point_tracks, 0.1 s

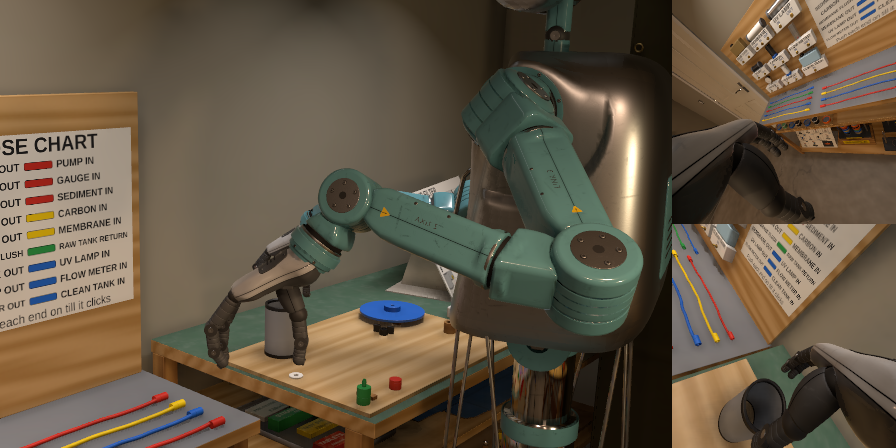R -110 132 1802, -4 98 21, -95 -10 29, 87, tips 15 -4 124, 23 98 125, 7 98 125. L -91 159 1063, -3 98 20, 100 2 8, 77, tips 15 -1 124, 24 -93 126, 7 -93 126. Base. Camera 658, 3 -98 -21
0: (283.2, 230.4, 1.777)
1: (306.4, 290.1, 1.787)
2: (257.8, 284.0, 1.817)
3: (0.015, -0.004, 0.124)
4: (0.023, 0.098, 0.125)
5: (0.007, 0.098, 0.125)
10: (261.7, 257.9, 1.038)
11: (299.8, 353.6, 1.067)
12: (220.1, 353.2, 1.059)
13: (0.015, -0.001, 0.124)
14: (0.024, -0.093, 0.126)
15: (0.007, -0.093, 0.126)
base: (0.000, 0.000, 0.000)

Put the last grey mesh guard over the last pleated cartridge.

0: (283.6, 239.0, 1.781)
1: (306.7, 298.4, 1.791)
2: (258.3, 292.2, 1.822)
5: (0.007, 0.097, 0.125)
14: (0.024, -0.094, 0.126)
